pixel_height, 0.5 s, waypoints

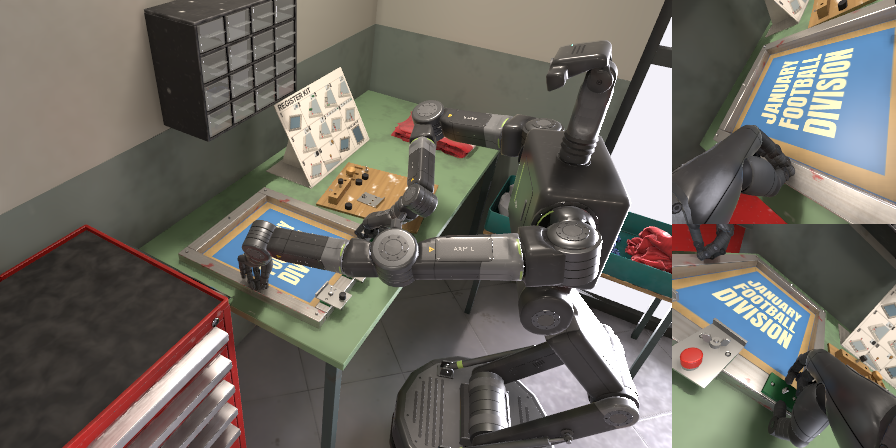R 149 947 1111, -3 100 -3, -87 -1 49, 15, tips 18 26 106, 17 67 108, 6 45 62, -10 43 56, -22 41 51. L -142 936 934, 4 99 -16, 33 -16 -93, 0, tips 13 -47 122, 21 -44 123, 5 -49 123, -12 -51 122, -28 -88 110. Base. Camera 975, 3 61 79, 100 -5 0

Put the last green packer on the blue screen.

R370248021500500500502t500498500i500502500m500500500r500500500l501500500 L264290021499500499501t508465476i498517490m500510495r500500500l500501501 B500500500
